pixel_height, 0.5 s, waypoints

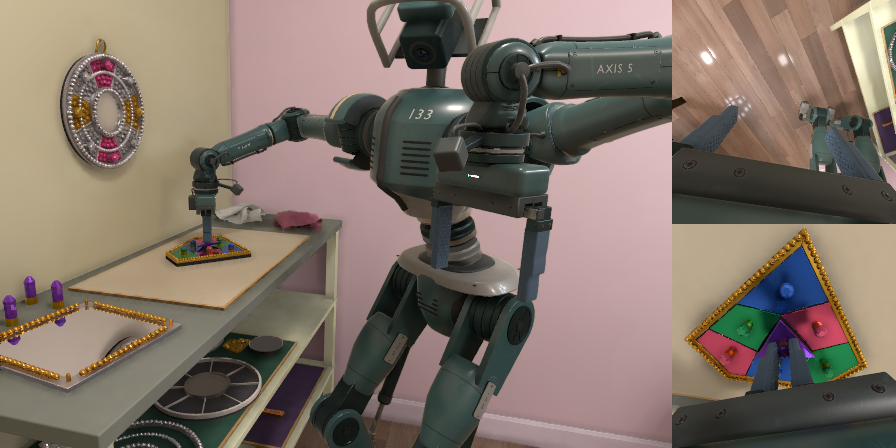R -338 352 1311, 0 100 0, 20 0 -98, 14. L 162 171 521, 0 100 0, -56 0 83, 110. Base. Camera 407, 1 23 97, 100 -3 0

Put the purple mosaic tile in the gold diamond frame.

R206239046500500500495 L479271236 B500500500
